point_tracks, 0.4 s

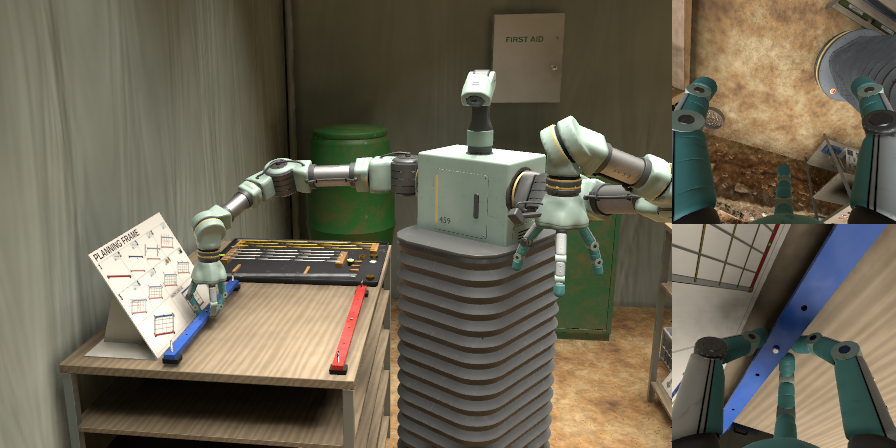R -346 242 1894, -3 97 22, 99 6 -13, 22, tips 0 -27 147, 12 10 143, -11 10 143. L 401 90 1254, 2 97 26, -70 -17 69, 142, tips 0 82 147, 71 -41 147, -71 -41 147. Base. Camera 743, -2 -97 -26
0: (207.9, 269.3, 1.867)
1: (201.0, 310.9, 1.896)
2: (215.8, 312.1, 1.891)
3: (0.000, -0.027, 0.147)
4: (0.012, 0.010, 0.143)
5: (-0.011, 0.010, 0.143)
10: (560.8, 208.4, 1.223)
11: (517.1, 263.4, 1.310)
12: (599.9, 283.1, 1.198)
13: (0.000, 0.082, 0.147)
14: (0.071, -0.041, 0.147)
15: (-0.071, -0.041, 0.147)
base: (0.000, 0.000, 0.000)

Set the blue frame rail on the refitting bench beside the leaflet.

0: (207.6, 269.4, 1.868)
1: (203.5, 311.1, 1.897)
2: (213.1, 311.9, 1.893)
3: (0.000, -0.013, 0.142)
4: (0.008, 0.002, 0.139)
5: (-0.009, 0.003, 0.140)
10: (561.1, 208.4, 1.223)
11: (517.3, 263.4, 1.310)
12: (600.1, 283.2, 1.198)
